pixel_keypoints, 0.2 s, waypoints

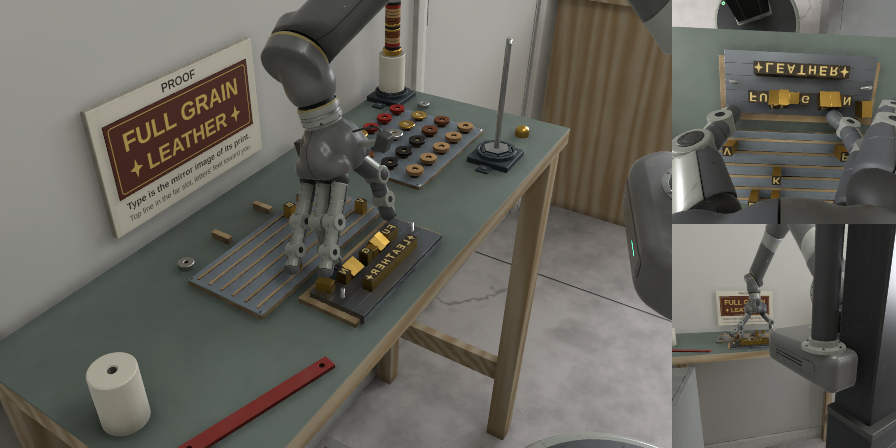R 37 10 1019, 31 87 38, -58 49 -65, 120, tips 0 -72 176, 30 123 159, 0 71 178, -30 125 157. Base. Camera 631, -3 -82 -57

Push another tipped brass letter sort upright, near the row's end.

R502402497551476500498548497t500499500i500502498m500500500r500499500 B500500500
